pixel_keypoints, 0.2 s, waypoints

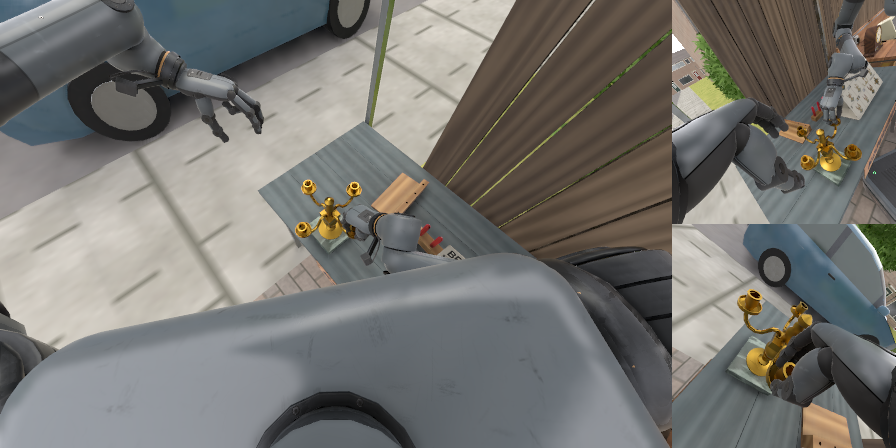R 54 22 678, -3 38 92, -63 -73 28, 23, tips 18 28 123, 25 63 123, 6 73 125, -14 43 56. L -223 -217 520, 23 58 78, -96 25 10, 67, tips 17 -5 124, 27 -88 125, 6 -88 125, -13 -41 67. Base. Head -11 66. Camera 834, 0 -41 -91

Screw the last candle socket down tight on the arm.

R522485502524521497510497507t499488501i502519501m500510499r500499505 L369275501386368501423350500t500500500i500500500m500500500r500500500 B500500500
